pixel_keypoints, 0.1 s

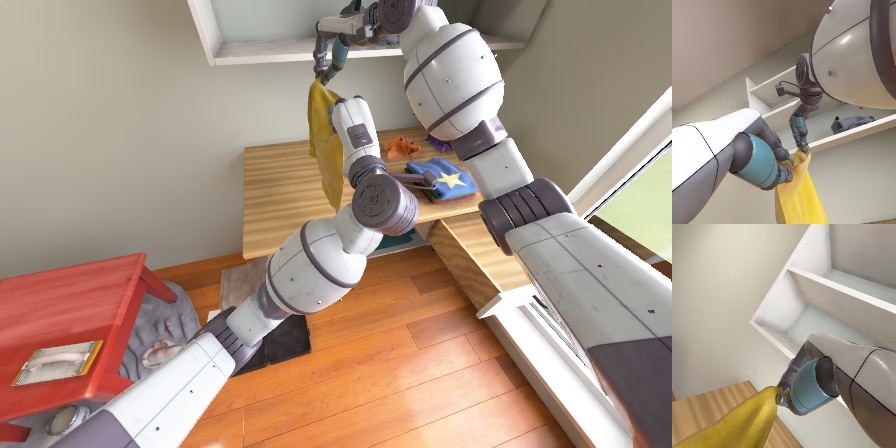R -35 -398 600, -35 36 86, -64 -77 6, 0, tips 21 49 153, 26 66 155, 6 60 154. L 18 -216 499, -20 -37 91, 31 85 42, 0, tips 21 -47 154, 30 -65 156, 5 -60 155. Base. Head 0 46. Camera 1351, 0 -69 -72

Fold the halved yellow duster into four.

R501217537487293526483285525t503530487i503477490m500491495 L522343481508362491506349494t504467486i498523490m502510494 B500500500 E500500
